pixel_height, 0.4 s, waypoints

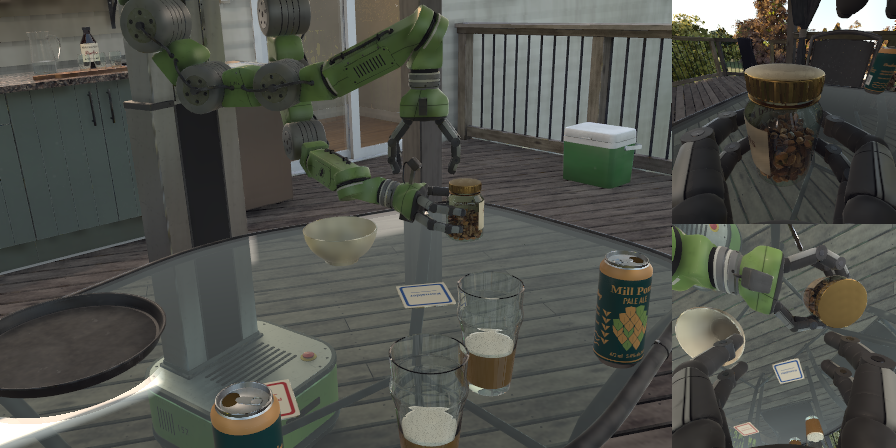R 155 331 1263, -2 100 -6, 98 1 -18, 90, tips 18 -53 147, 18 53 147, -18 53 147, -18 -53 147. L 239 446 1294, 88 17 -44, -45 0 -89, 66, tips 18 41 146, 18 -41 146, -18 -42 146, -18 41 146. Camera 518, -2 33 94, 100 5 0

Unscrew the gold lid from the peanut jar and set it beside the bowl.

R441164180504533498501t500500500i500500501m500500501r500500501 L446220057500500499485t500466490i500547485m500547484r500455485
